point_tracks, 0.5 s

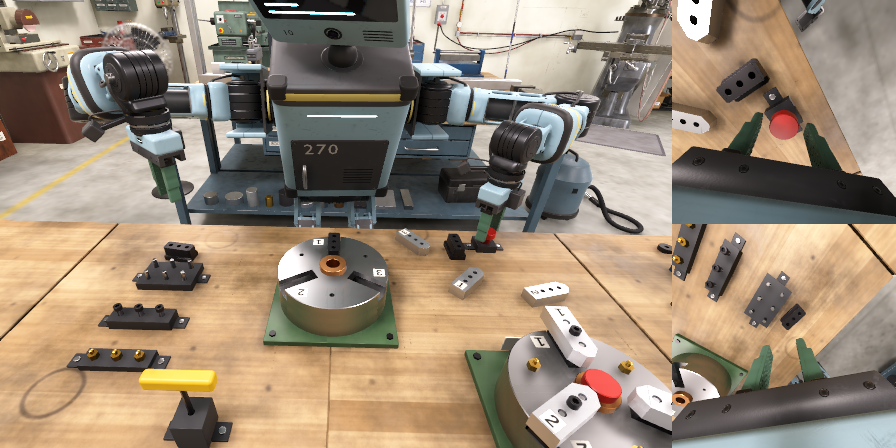R -321 -62 660, -2 84 54, -75 -37 55, 34. L 348 14 785, -2 84 54, 71 -37 59, 58. Base. Camera 480, 2 -84 -54
0: (150.8, 128.8, 0.595)
1: (174.8, 195.1, 0.645)
2: (161.4, 186.2, 0.675)
10: (501.8, 181.5, 0.720)
11: (494.6, 222.7, 0.809)
12: (479.2, 235.7, 0.762)
base: (0.000, 0.000, 0.000)

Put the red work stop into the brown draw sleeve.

0: (150.8, 128.8, 0.596)
1: (174.7, 195.1, 0.645)
2: (161.3, 186.3, 0.675)
10: (502.0, 181.0, 0.720)
11: (489.3, 226.9, 0.791)
12: (485.2, 230.4, 0.779)
